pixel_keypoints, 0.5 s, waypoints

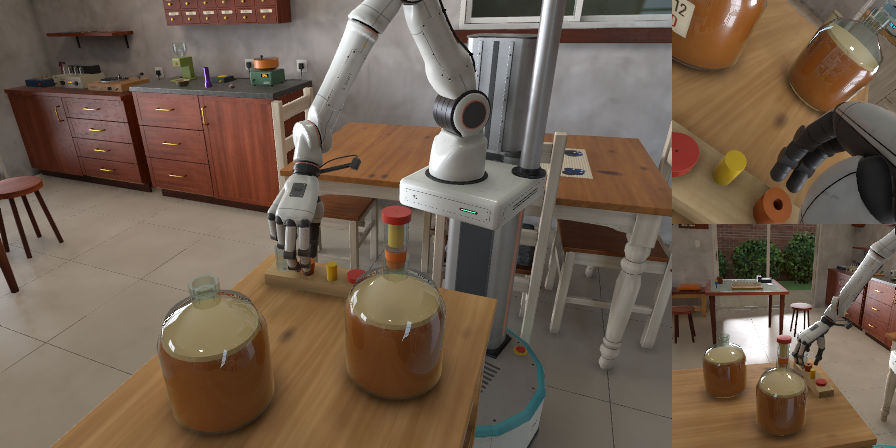R -69 80 1114, 3 91 41, -29 40 -87, 51, tips 21 31 176, 34 102 178, 9 102 178, -14 57 94, -30 56 85. Base. Camera 1426, -4 -90 -43

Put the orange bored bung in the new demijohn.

R468480500473543491467556510t500513500i500488500m500487500r500500501l500500500
